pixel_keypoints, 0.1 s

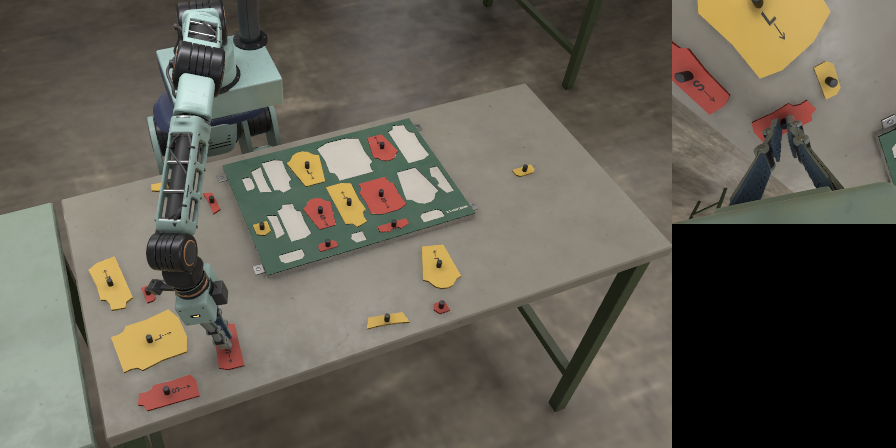R -226 226 1391, 19 64 75, -5 -75 65, 11. Base. Camera 1222, 2 -66 -76

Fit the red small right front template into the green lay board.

R366609492387666495387653490 B500500500
